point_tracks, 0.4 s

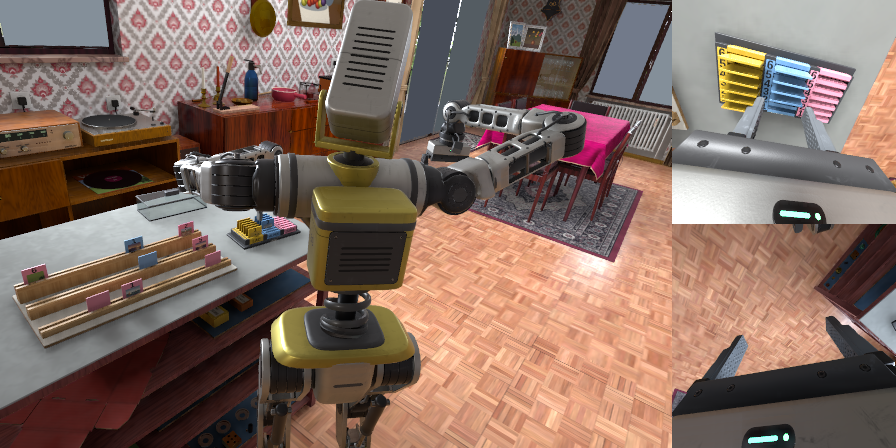R 307 -119 1242, -10 89 44, -98 -1 -21, 110. L -221 -31 1376, -10 89 45, 74 -23 63, 53. Base. Camera 684, 10 -89 -44
0: (448.9, 142.5, 1.189)
1: (460.0, 183.1, 1.256)
2: (419.0, 181.7, 1.228)
10: (268.4, 178.8, 1.323)
11: (276.5, 211.0, 1.399)
12: (257.4, 215.8, 1.353)
base: (0.000, 0.000, 0.000)

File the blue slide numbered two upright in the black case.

0: (448.9, 142.5, 1.188)
1: (460.0, 183.0, 1.256)
2: (419.0, 181.7, 1.228)
10: (250.5, 170.1, 1.256)
11: (259.8, 204.3, 1.333)
12: (239.4, 209.3, 1.286)
